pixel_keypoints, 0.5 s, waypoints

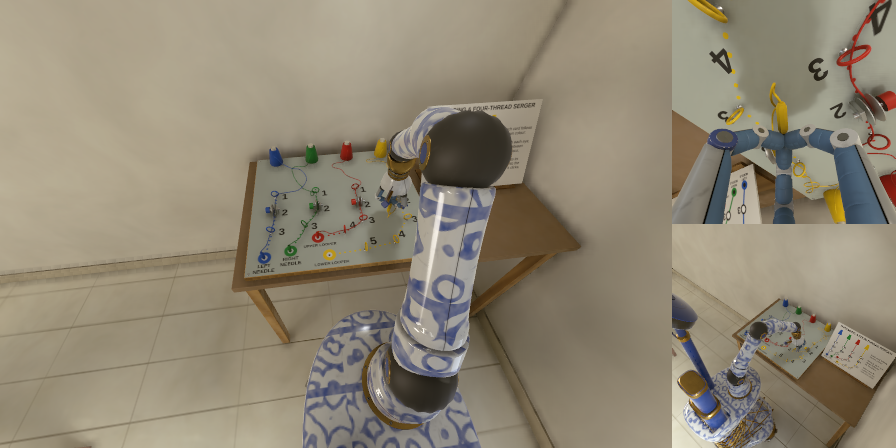R 189 -75 816, 9 46 88, -55 -72 43, 0, tips 0 -8 133, 7 4 133, -7 4 132. Base. Head -6 51. Camera 1426, 0 -62 -78

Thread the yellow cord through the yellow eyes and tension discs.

R558431502555467503551461503t500502499i497496497m502499498 B500500500 E501500
